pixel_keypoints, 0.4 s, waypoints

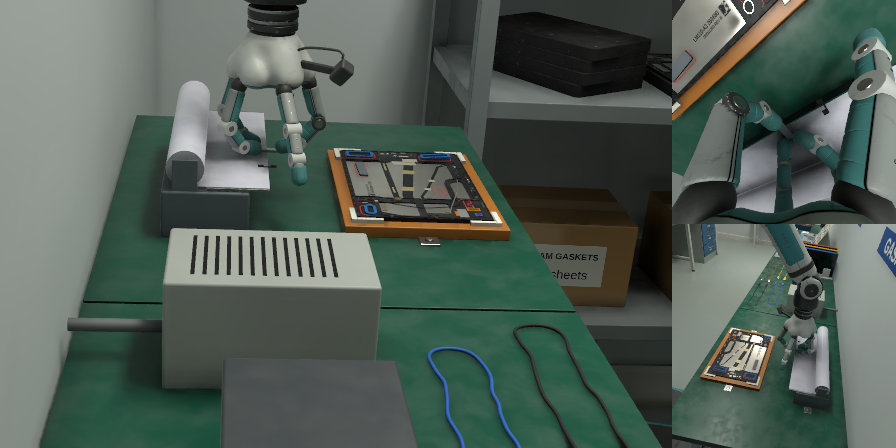R -84 -87 1362, -7 93 37, -99 -3 -11, 21, tips 0 -18 131, 102 -33 138, 11 15 131, -11 15 131, -102 -33 138. Base. Camera 488, 6 -93 -37

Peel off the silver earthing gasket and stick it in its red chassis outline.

R435238497445384497416382498t500499499i500500500m499499500r501499500l500500500
